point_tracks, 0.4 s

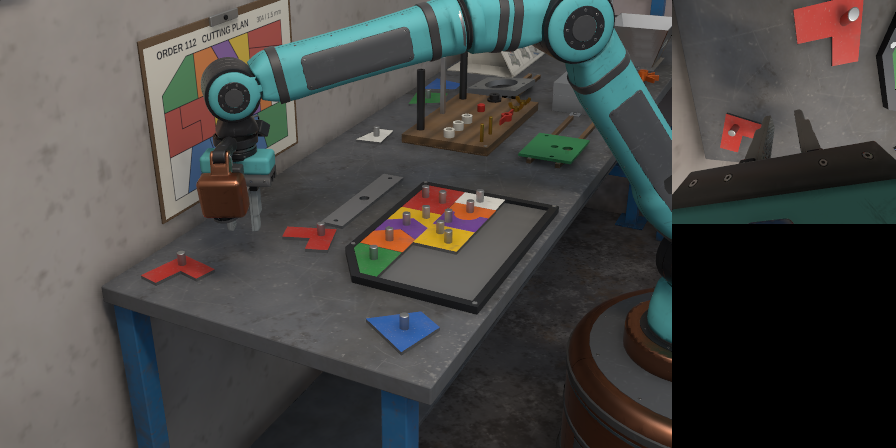R -150 -3 1411, 4 90 44, 99 3 -15, 30. Base. Camera 1465, -4 -90 -44
0: (235.9, 152.3, 1.358)
1: (228.0, 220.7, 1.415)
2: (257.7, 221.5, 1.407)
base: (0.000, 0.000, 0.000)

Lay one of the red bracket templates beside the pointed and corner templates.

0: (175.7, 161.0, 1.356)
1: (168.7, 231.1, 1.406)
2: (199.5, 228.0, 1.412)
